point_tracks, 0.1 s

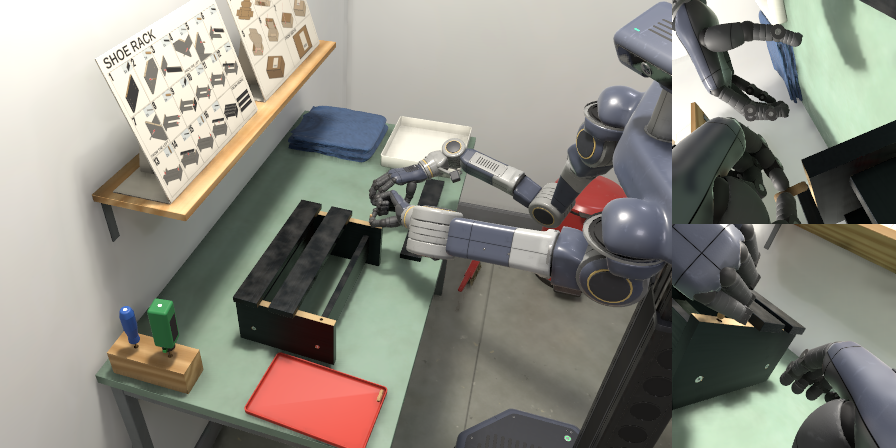R 147 -53 1658, -45 83 33, -85 -29 -44, 73, tips 15 3 125, 21 91 126, 4 91 126, -12 91 121, -27 91 109. L 86 -19 1540, -90 15 41, -25 59 -76, 0, tips 18 -36 106, 19 -54 108, 7 -44 67, -10 -42 60, -22 -41 54. Base. Camera 1093, 0 -79 -62
0: (408.1, 167.9, 1.619)
1: (400.2, 209.3, 1.678)
2: (373.6, 199.3, 1.638)
3: (0.015, 0.003, 0.125)
4: (0.021, 0.091, 0.126)
5: (0.004, 0.091, 0.126)
6: (-0.012, 0.091, 0.121)
7: (-0.027, 0.091, 0.109)
10: (411.4, 208.7, 1.491)
11: (367.0, 218.2, 1.532)
12: (368.6, 213.7, 1.548)
13: (0.018, -0.036, 0.106)
14: (0.019, -0.054, 0.108)
15: (0.007, -0.044, 0.067)
16: (-0.010, -0.042, 0.060)
17: (-0.022, -0.041, 0.054)
base: (0.000, 0.000, 0.000)

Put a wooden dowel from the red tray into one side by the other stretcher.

0: (408.0, 167.9, 1.619)
1: (400.2, 209.3, 1.678)
2: (373.6, 199.3, 1.638)
4: (0.021, 0.091, 0.125)
5: (0.004, 0.090, 0.126)
7: (-0.028, 0.093, 0.108)
10: (411.5, 209.2, 1.493)
11: (367.0, 218.4, 1.534)
12: (368.6, 213.9, 1.549)
13: (0.018, -0.039, 0.105)
14: (0.019, -0.051, 0.106)
17: (-0.021, -0.041, 0.054)
